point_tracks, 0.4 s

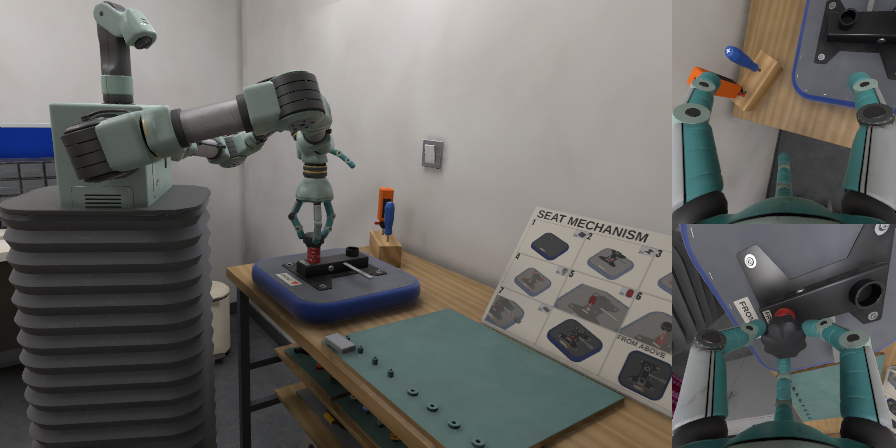R -56 28 1211, -3 97 24, 95 10 -29, 47, tips 0 -32 147, 27 16 146, -28 16 147. L -23 -141 1465, 52 86 -3, -37 20 -91, 142, tips 0 82 147, 71 -41 147, -71 -41 147. Base. Camera 479, 3 -97 -24
0: (313.7, 187.3, 1.182)
1: (300.4, 232.7, 1.220)
2: (325.3, 235.6, 1.201)
3: (0.000, -0.032, 0.147)
4: (0.027, 0.016, 0.146)
5: (-0.028, 0.016, 0.147)
10: (307.4, 143.7, 1.468)
11: (316.8, 180.1, 1.391)
12: (337.3, 174.3, 1.538)
13: (0.000, 0.082, 0.147)
14: (0.071, -0.041, 0.147)
15: (-0.071, -0.041, 0.147)
base: (0.000, 0.000, 0.000)

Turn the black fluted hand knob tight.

0: (314.0, 187.4, 1.183)
1: (304.9, 232.6, 1.225)
2: (321.2, 236.0, 1.197)
3: (0.000, -0.020, 0.143)
4: (0.015, 0.008, 0.142)
5: (-0.014, 0.008, 0.141)
10: (307.4, 143.7, 1.468)
11: (316.8, 180.1, 1.391)
12: (337.3, 174.2, 1.538)
